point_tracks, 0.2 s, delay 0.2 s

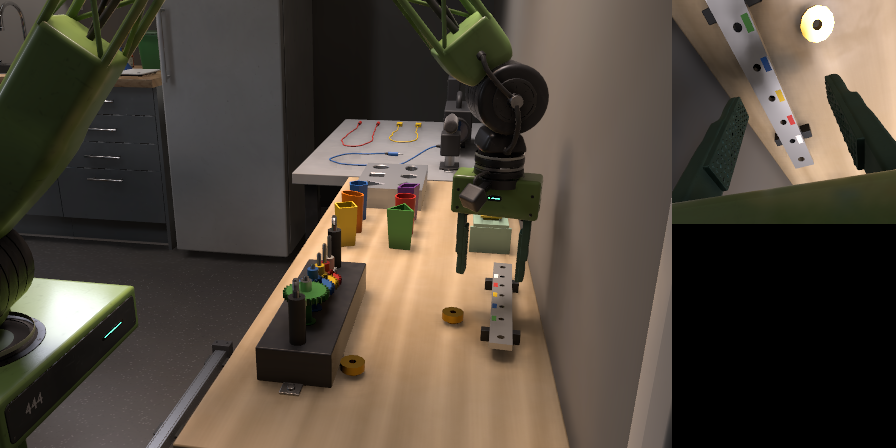R 213 66 891, 0 94 33, -94 -12 33, 68. Base. Camera 426, 0 -94 -33
0: (496.1, 187.2, 0.851)
1: (521.7, 274.9, 0.876)
2: (457.3, 266.0, 0.905)
base: (0.000, 0.000, 0.000)

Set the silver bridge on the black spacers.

0: (504.2, 198.2, 0.852)
1: (530.4, 283.9, 0.881)
2: (465.3, 277.8, 0.902)
